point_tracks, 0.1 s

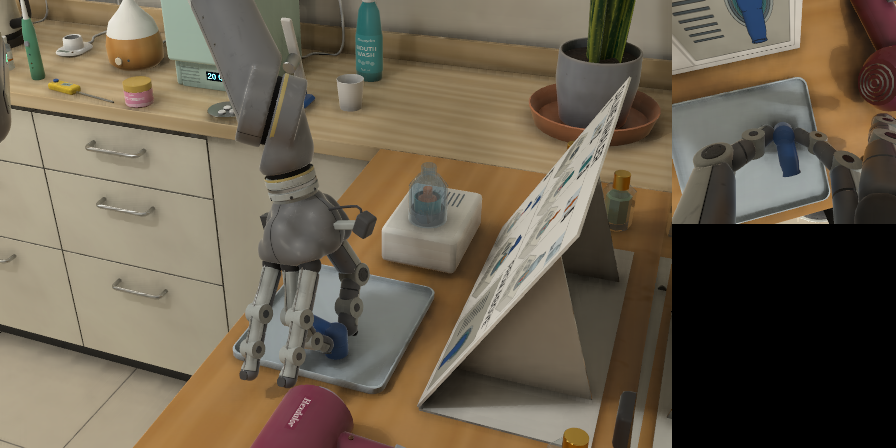R -3 128 1059, 25 92 29, -62 38 -68, 22, tips 0 -24 175, 30 116 165, 0 21 177, -30 117 163. Camera 690, -3 -86 -51
0: (307.0, 237.7, 1.024)
1: (343.5, 320.6, 1.073)
2: (322.1, 336.5, 1.045)
3: (0.000, -0.024, 0.175)
4: (0.030, 0.116, 0.165)
5: (0.000, 0.021, 0.177)
6: (-0.030, 0.117, 0.163)

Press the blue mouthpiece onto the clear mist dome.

0: (310.7, 220.9, 1.023)
1: (343.3, 307.4, 1.067)
2: (329.6, 317.2, 1.049)
3: (0.000, 0.003, 0.163)
4: (0.030, 0.109, 0.169)
5: (0.000, -0.018, 0.156)
6: (-0.030, 0.109, 0.169)
